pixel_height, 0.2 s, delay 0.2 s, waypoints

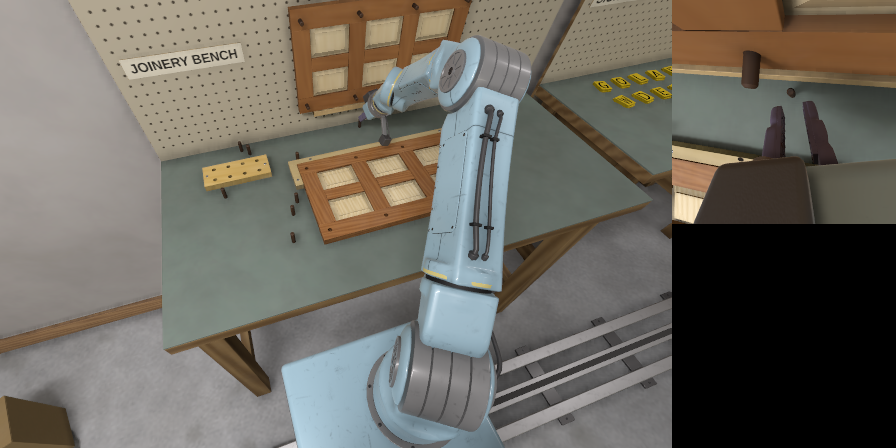R 81 576 811, -36 77 54, 83 0 55, 20. Base. Camera 634, 0 80 59, 100 0 0

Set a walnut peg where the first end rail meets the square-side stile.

R362117051500500500500 B500501500
